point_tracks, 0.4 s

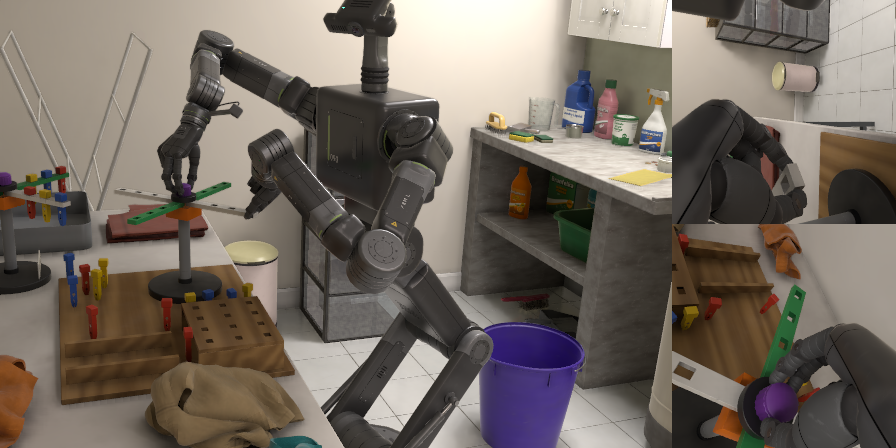R -344 -86 1792, -2 95 31, -49 26 -83, 27, tips 15 28 124, 24 69 126, 6 70 125, -9 40 57, -21 40 52. L -182 -27 1731, -56 68 47, -41 26 -87, 8, tips 16 -31 124, 16 -63 125, 7 -45 62, -10 -43 56, -22 -42 51. Base. Camera 1542, 4 -95 -30
0: (181.2, 133.0, 1.755)
1: (189.8, 183.0, 1.812)
2: (176.4, 187.4, 1.773)
3: (0.015, 0.028, 0.124)
4: (0.024, 0.069, 0.126)
5: (0.006, 0.070, 0.125)
6: (-0.009, 0.040, 0.057)
7: (-0.021, 0.040, 0.052)
10: (280.7, 171.7, 1.675)
11: (248.7, 212.5, 1.719)
12: (255.2, 209.3, 1.743)
13: (0.016, -0.031, 0.124)
14: (0.016, -0.063, 0.125)
15: (0.007, -0.045, 0.062)
16: (-0.010, -0.043, 0.056)
17: (-0.022, -0.042, 0.051)
base: (0.000, 0.000, 0.000)

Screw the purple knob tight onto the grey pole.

0: (181.4, 133.1, 1.754)
1: (189.8, 185.1, 1.794)
2: (175.8, 185.6, 1.786)
3: (0.016, 0.040, 0.121)
4: (0.023, 0.061, 0.124)
5: (0.006, 0.064, 0.124)
6: (-0.010, 0.043, 0.056)
7: (-0.021, 0.042, 0.051)
10: (280.8, 171.5, 1.675)
11: (249.7, 211.8, 1.723)
12: (254.3, 209.6, 1.740)
13: (0.016, -0.041, 0.121)
14: (0.017, -0.051, 0.121)
16: (-0.010, -0.044, 0.056)
